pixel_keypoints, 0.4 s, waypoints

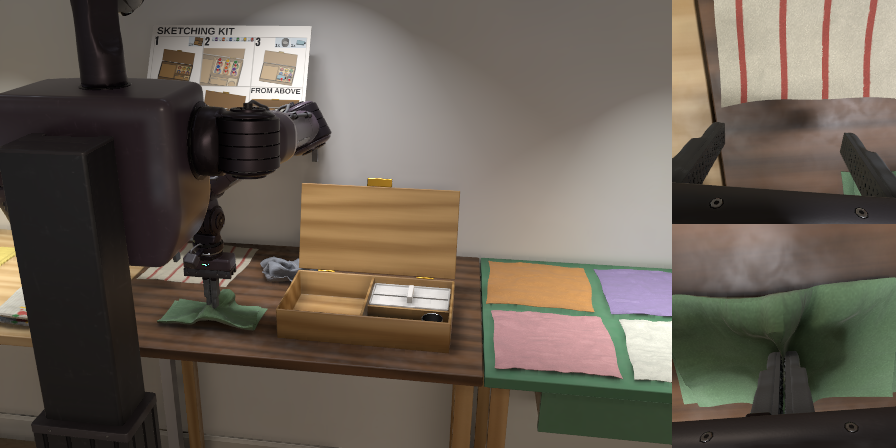R -288 182 1677, 1 93 37, -98 -6 17, 2. L -452 73 1816, 4 85 52, 94 15 -31, 98. Base. Camera 814, -1 -93 -36

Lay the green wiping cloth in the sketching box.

R373536497382607496370605497 L314481500 B500500500
